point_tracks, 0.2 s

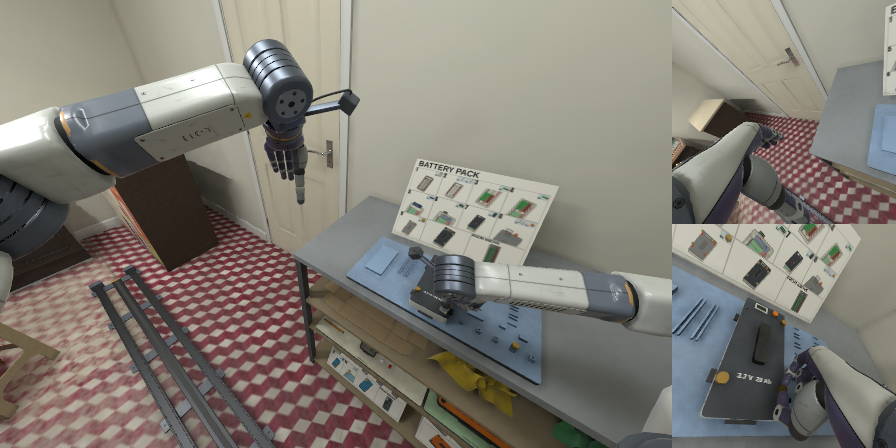R 298 217 586, 0 81 58, 84 -32 44, 2, tips 17 35 107, 19 58 109, 7 45 63, -10 43 56, -22 42 50. L -83 -84 489, 0 81 58, 23 57 -79, 96, tips 15 12 123, 21 -106 124, 4 -106 125, -13 -107 122, -28 -104 102. Base. Camera 558, 0 -81 -58
0: (464.6, 275.0, 0.516)
1: (446.4, 308.1, 0.581)
2: (451.5, 304.1, 0.591)
3: (0.017, 0.035, 0.107)
4: (0.019, 0.058, 0.109)
5: (0.007, 0.045, 0.063)
6: (-0.010, 0.043, 0.056)
7: (-0.022, 0.042, 0.050)
10: (290.5, 126.0, 0.419)
11: (299.6, 197.2, 0.443)
12: (294.7, 174.0, 0.535)
13: (0.015, 0.012, 0.123)
14: (0.021, -0.106, 0.124)
15: (0.004, -0.106, 0.125)
16: (-0.013, -0.107, 0.122)
17: (-0.028, -0.104, 0.102)
base: (0.000, 0.000, 0.000)

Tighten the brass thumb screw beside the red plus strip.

0: (464.2, 274.4, 0.517)
1: (446.5, 307.4, 0.583)
2: (451.2, 303.7, 0.592)
3: (0.017, 0.034, 0.107)
4: (0.018, 0.058, 0.109)
6: (-0.011, 0.044, 0.055)
7: (-0.021, 0.041, 0.051)
10: (290.5, 126.0, 0.420)
11: (299.5, 197.1, 0.444)
12: (294.6, 174.0, 0.535)
